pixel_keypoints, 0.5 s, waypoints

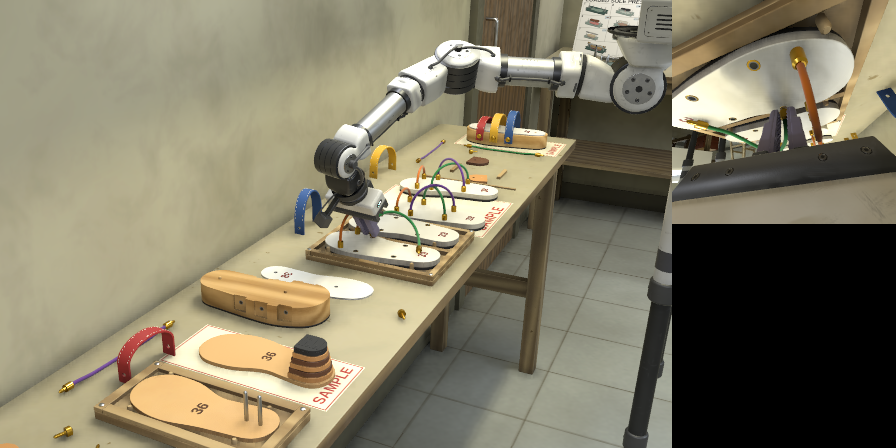R 70 11 1612, 31 58 75, -83 -22 52, 11. Base. Camera 659, 0 -93 -37

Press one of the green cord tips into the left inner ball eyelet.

R516451501540509499526504501 B500499500
